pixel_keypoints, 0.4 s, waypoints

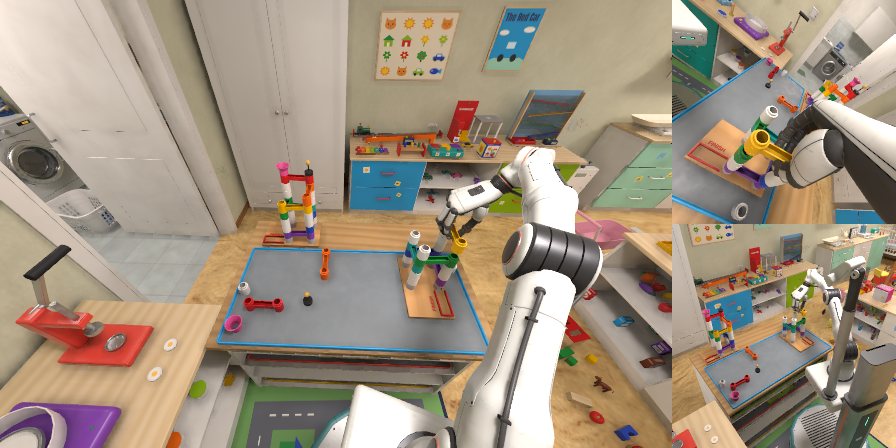R 417 30 812, 0 73 68, -100 -3 4, 18, tips 21 48 176, 34 86 178, 9 87 177, -14 61 79, -31 60 72. Base. Camera 1633, 0 -74 -68

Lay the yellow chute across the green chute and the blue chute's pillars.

R630472499620512499613512499t501510497i499495499m500496498r500500500l501500500 B500500500
